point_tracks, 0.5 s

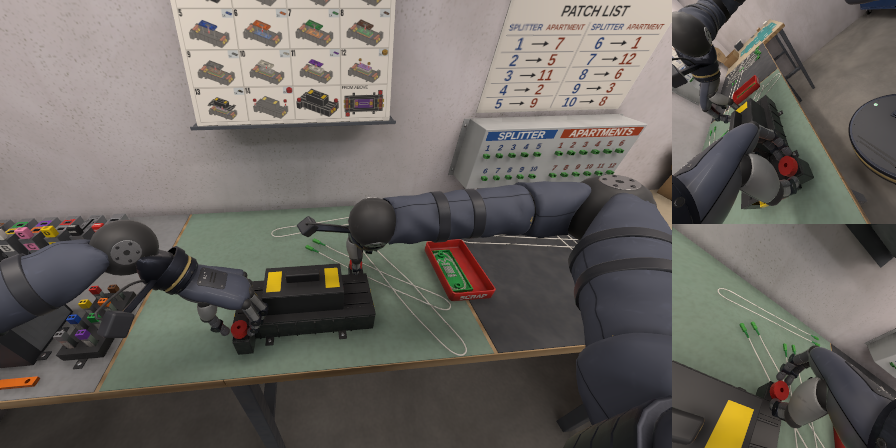R 45 84 605, 1 78 62, 4 -62 78, 27, tips 16 26 124, 24 68 125, 6 70 125, -10 40 58, -22 40 53. L -173 183 483, 0 78 62, -99 9 -13, 31, tips 16 -24 124, 24 -69 125, 6 -70 126, -10 -40 62, -21 -39 55. Base. Head -20 39. Camera 517, 0 -78 -63
0: (357.6, 218.2, 0.530)
1: (355.4, 269.2, 0.586)
2: (355.0, 253.5, 0.623)
3: (0.016, 0.026, 0.124)
4: (0.024, 0.068, 0.125)
5: (0.006, 0.070, 0.125)
6: (-0.010, 0.040, 0.058)
7: (-0.022, 0.040, 0.053)
10: (219.7, 282.2, 0.409)
11: (222.2, 328.2, 0.480)
12: (251.9, 324.1, 0.487)
13: (0.016, -0.024, 0.124)
14: (0.024, -0.069, 0.125)
15: (0.006, -0.070, 0.126)
16: (-0.010, -0.040, 0.062)
17: (-0.021, -0.039, 0.055)
base: (0.000, 0.000, 0.000)
head: (-0.357, 0.675)

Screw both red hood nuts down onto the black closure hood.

0: (358.6, 218.6, 0.530)
1: (364.6, 267.4, 0.591)
2: (347.8, 255.5, 0.619)
3: (0.015, 0.024, 0.124)
4: (0.024, 0.069, 0.125)
5: (0.006, 0.071, 0.125)
6: (-0.010, 0.040, 0.060)
7: (-0.022, 0.040, 0.055)
10: (219.6, 283.4, 0.406)
11: (225.2, 338.5, 0.465)
12: (248.9, 316.3, 0.498)
13: (0.015, -0.023, 0.124)
14: (0.024, -0.070, 0.126)
15: (0.007, -0.070, 0.126)
16: (-0.010, -0.040, 0.066)
17: (-0.021, -0.039, 0.060)
